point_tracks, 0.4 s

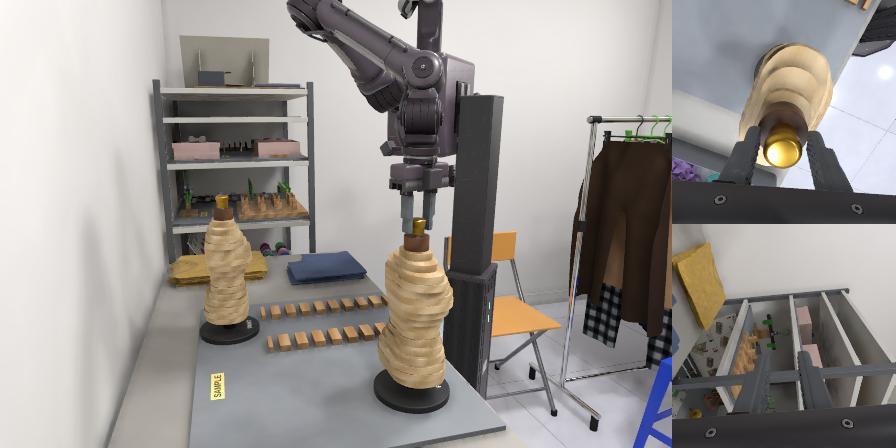R 229 -178 1700, -100 0 4, -1 -97 -22, 24. L 159 2 887, 0 97 23, 84 -13 53, 42. Base. Camera 580, 0 -97 -23
0: (428.3, 175.2, 1.695)
1: (395.9, 181.3, 1.705)
2: (396.1, 169.5, 1.695)
10: (419.0, 162.5, 0.859)
11: (428.0, 222.1, 0.903)
12: (404.6, 226.2, 0.871)
base: (0.000, 0.000, 0.000)

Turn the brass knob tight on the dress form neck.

0: (428.3, 175.2, 1.695)
1: (395.8, 181.3, 1.705)
2: (396.1, 169.5, 1.695)
10: (419.1, 162.4, 0.860)
11: (415.6, 220.5, 0.917)
12: (417.4, 227.8, 0.857)
